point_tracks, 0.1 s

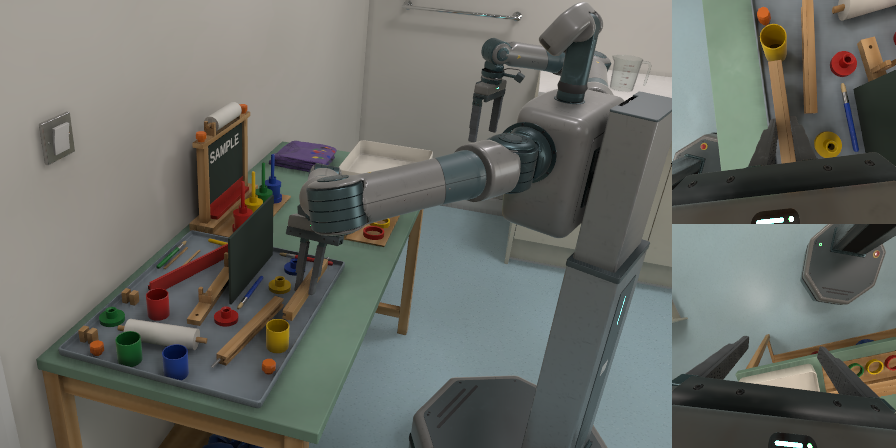R 470 -290 2107, -5 89 46, -62 33 -71, 128. L -72 150 1563, -18 97 15, -95 -21 23, 23. Base. Camera 1671, 6 -89 -46
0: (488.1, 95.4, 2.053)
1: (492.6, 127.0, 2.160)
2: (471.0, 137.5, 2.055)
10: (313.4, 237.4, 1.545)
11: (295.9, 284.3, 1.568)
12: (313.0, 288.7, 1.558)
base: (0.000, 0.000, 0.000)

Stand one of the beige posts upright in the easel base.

0: (488.1, 95.5, 2.053)
1: (492.6, 127.1, 2.160)
2: (471.0, 137.6, 2.055)
10: (325.0, 220.0, 1.582)
11: (307.6, 265.5, 1.604)
12: (315.5, 267.9, 1.603)
